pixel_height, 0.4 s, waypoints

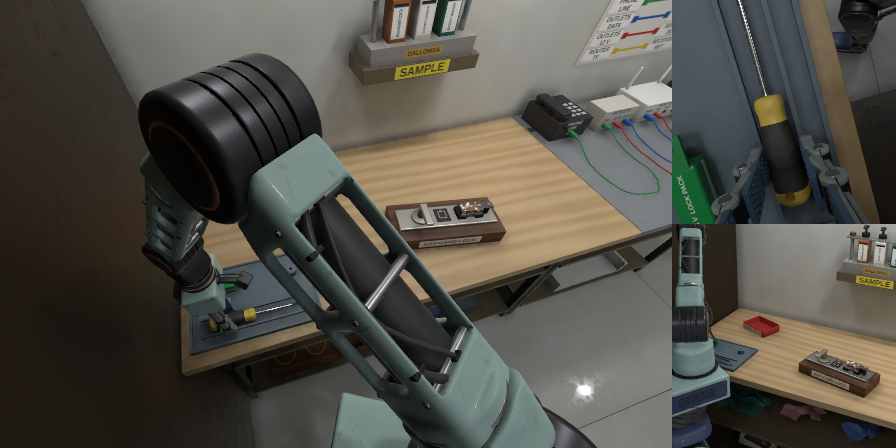R -240 699 298, 4 100 1, 27 0 -96, 32. Base. Head 12 51. Camera 735, 0 78 63, 100 0 0

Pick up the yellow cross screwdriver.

R227314048500500500468 B500500500 E499500
